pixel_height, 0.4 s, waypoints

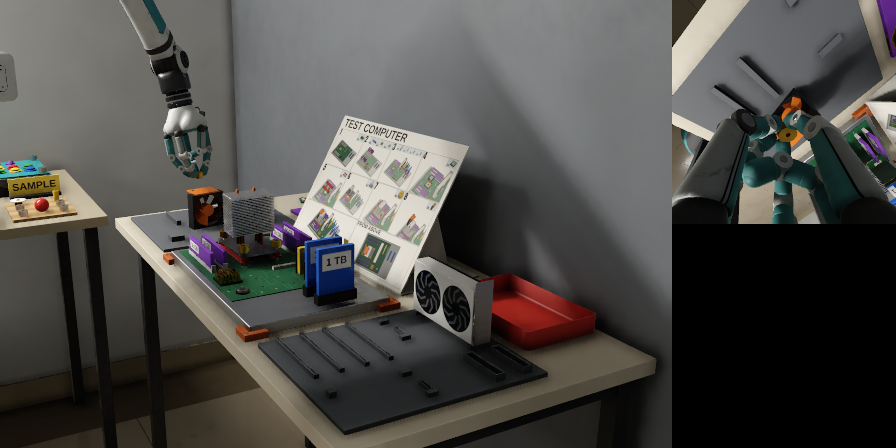R -328 421 1820, 22 97 -13, 35 -20 -91, 20, tips 0 -16 147, 15 -7 151, -13 -17 93, -10 13 150, -15 -6 147. Base. Camera 555, 0 29 96, 100 0 0

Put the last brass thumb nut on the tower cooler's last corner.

R225186122499522500485t500500500i493504497m500500500r506495497l500500500 B500500500
